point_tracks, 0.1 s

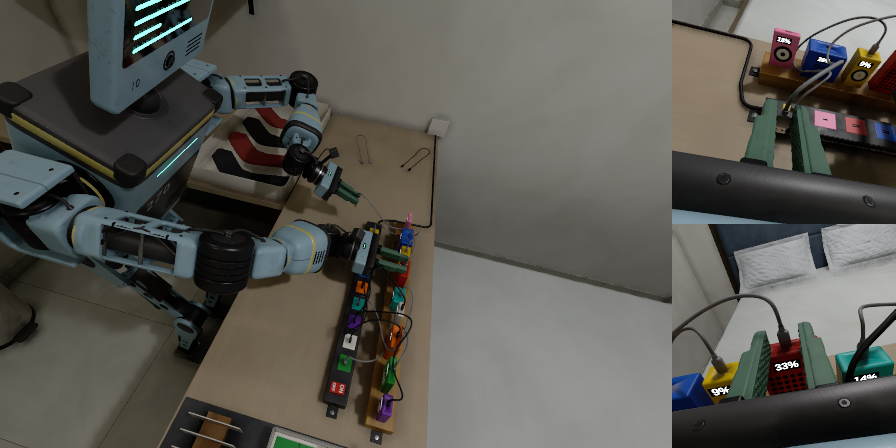R 171 103 807, 96 29 -6, -25 70 -67, 26. L 58 -79 947, 83 50 25, -23 71 -66, 14. Base. Camera 767, 9 -67 -73
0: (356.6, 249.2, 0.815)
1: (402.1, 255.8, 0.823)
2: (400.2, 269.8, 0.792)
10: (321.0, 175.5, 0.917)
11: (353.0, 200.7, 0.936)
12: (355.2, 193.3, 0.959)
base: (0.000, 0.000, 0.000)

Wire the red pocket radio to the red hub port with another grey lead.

0: (353.0, 247.3, 0.812)
1: (398.7, 254.2, 0.820)
2: (396.6, 268.1, 0.789)
10: (321.0, 175.4, 0.918)
11: (353.5, 199.1, 0.941)
12: (354.7, 194.7, 0.954)
